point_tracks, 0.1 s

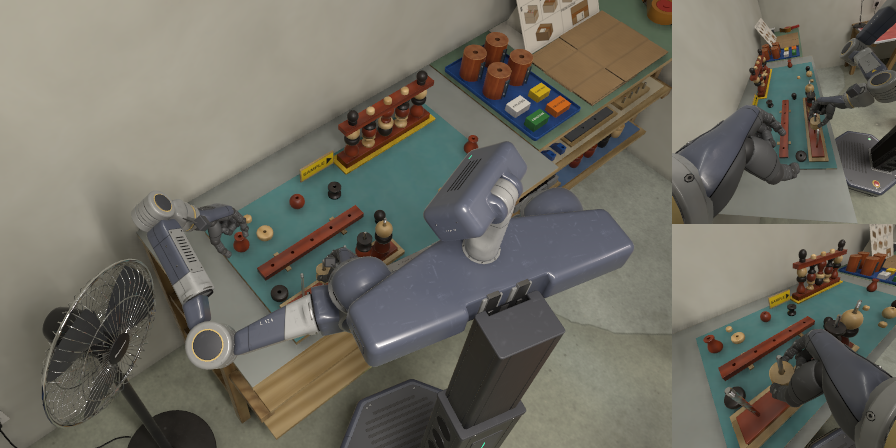R -30 118 1744, -61 29 73, 29 -78 55, 23, tips 15 20 124, 15 71 126, 6 45 63, -10 43 56, -22 42 50. L -231 42 1530, 34 70 63, -53 70 -48, 32, tips 15 -14 125, 15 -79 126, 6 -44 74, -10 -40 66, -22 -39 60. Base. Camera 1650, 1 -57 -82
0: (352.2, 256.3, 1.656)
1: (321.0, 274.7, 1.732)
2: (325.8, 261.3, 1.756)
3: (0.015, 0.020, 0.124)
4: (0.015, 0.071, 0.126)
5: (0.006, 0.045, 0.063)
6: (-0.010, 0.043, 0.056)
7: (-0.022, 0.042, 0.050)
10: (210.9, 204.2, 1.454)
11: (228.0, 249.4, 1.517)
12: (241.6, 233.4, 1.542)
13: (0.015, -0.014, 0.125)
14: (0.015, -0.079, 0.126)
15: (0.006, -0.044, 0.074)
16: (-0.010, -0.040, 0.066)
17: (-0.022, -0.039, 0.060)
base: (0.000, 0.000, 0.000)

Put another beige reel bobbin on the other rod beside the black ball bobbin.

0: (352.2, 264.1, 1.688)
1: (322.3, 279.4, 1.768)
2: (325.4, 271.0, 1.783)
3: (0.016, 0.033, 0.122)
4: (0.017, 0.059, 0.123)
6: (-0.010, 0.044, 0.056)
7: (-0.021, 0.042, 0.050)
10: (210.9, 204.1, 1.454)
11: (228.0, 249.3, 1.517)
12: (241.4, 233.5, 1.542)
16: (-0.010, -0.040, 0.065)
17: (-0.021, -0.039, 0.060)
